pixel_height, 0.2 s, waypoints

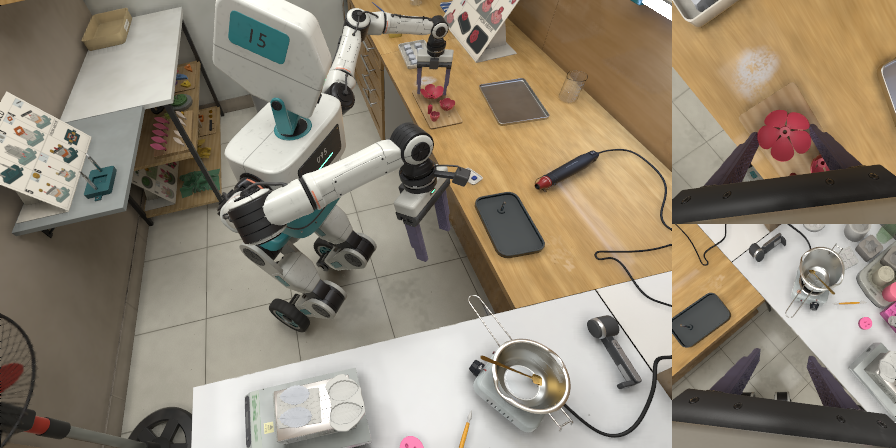R 133 711 465, 21 96 -17, -62 0 -78, 86. L 283 952 1353, 0 100 0, 97 0 -25, 92. Base. Camera 990, -10 80 59, 99 12 0

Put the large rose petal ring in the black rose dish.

R432239279500500500500 L431084066500500500496 B500500500
